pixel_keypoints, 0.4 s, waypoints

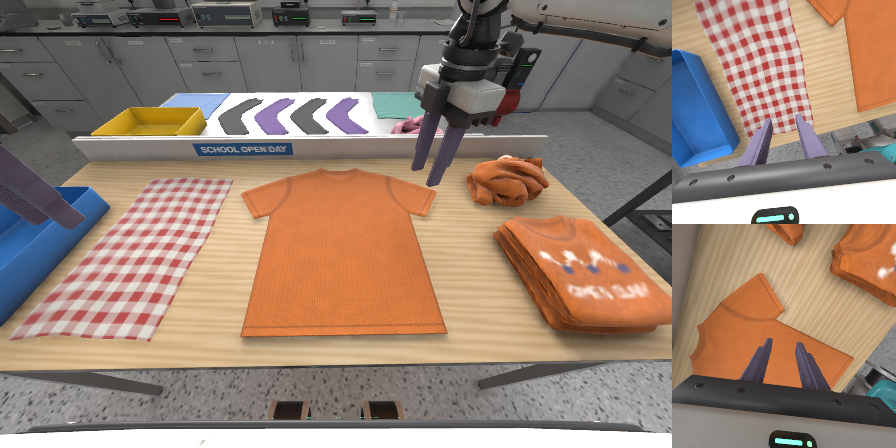R 179 -104 446, 0 66 75, 32 71 -63, 43. L -402 -12 318, 0 66 75, 99 12 -10, 43. Base. Head 0 49. Camera 427, 0 -66 -75

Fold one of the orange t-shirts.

R615357696594419655597444665 L127362481243490482208481491 E501500
